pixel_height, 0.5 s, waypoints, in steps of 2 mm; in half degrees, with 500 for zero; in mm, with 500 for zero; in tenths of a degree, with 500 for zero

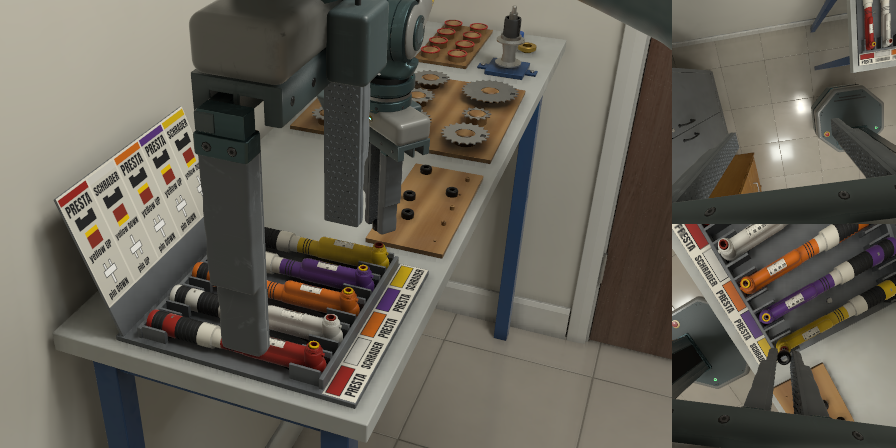R 63 600 980, 0 100 0, -51 0 86, 19. L -19 290 426, 0 100 0, 38 0 92, 128. Base. Camera 1542, 0 53 85, 100 -1 0

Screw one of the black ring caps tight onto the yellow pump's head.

R379233459500500500494 L299259626500500500500 B500500500
